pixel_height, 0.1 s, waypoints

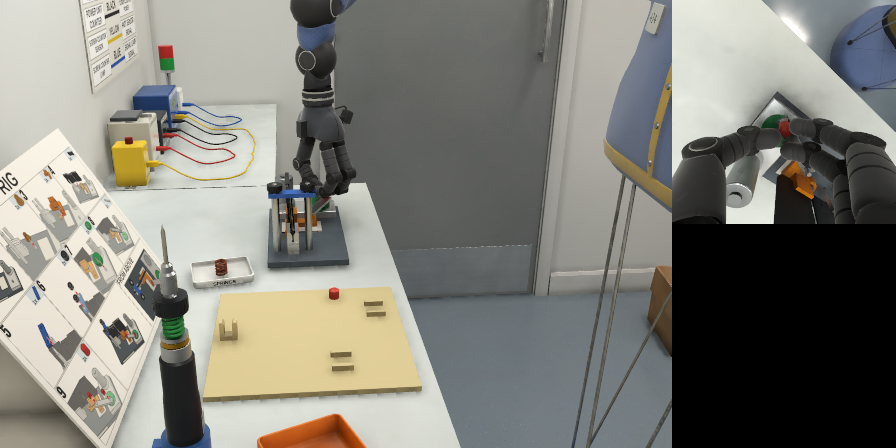R -31 463 1301, 3 100 -2, 64 -4 -76, 3, tips 0 -15 159, 15 15 161, -15 7 158. Camera 520, 0 38 93, 100 1 0

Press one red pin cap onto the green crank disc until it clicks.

R321194054500500500497t500514492i500484491m500492495
